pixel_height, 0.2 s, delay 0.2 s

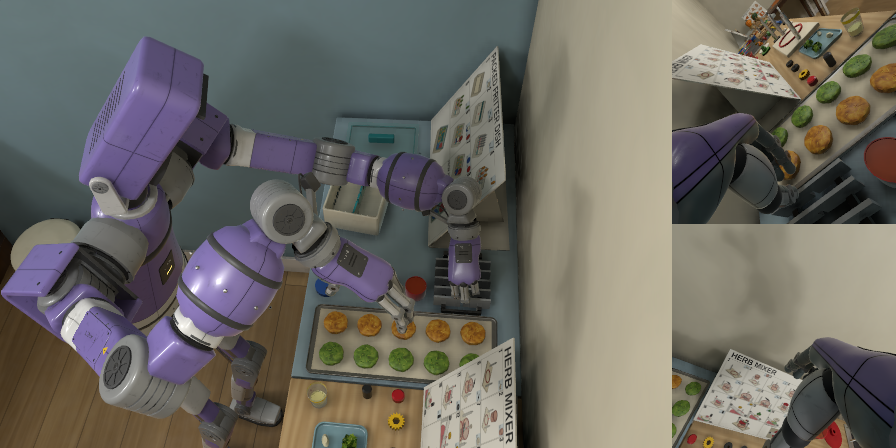R -19 886 502, 0 100 0, 94 0 -35, 96, tips 15 -12 123, 21 106 124, 4 106 125, -13 107 122. L 178 1314 763, 17 99 -2, 13 0 99, 13, tips 15 -33 124, 24 -61 126, 6 -61 125, -10 -40 66. Base. Camera 1395, -6 81 59, 100 8 0

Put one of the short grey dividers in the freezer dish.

R368300509 L461295051499500499500t500500500m500500500r500500500 B500500500
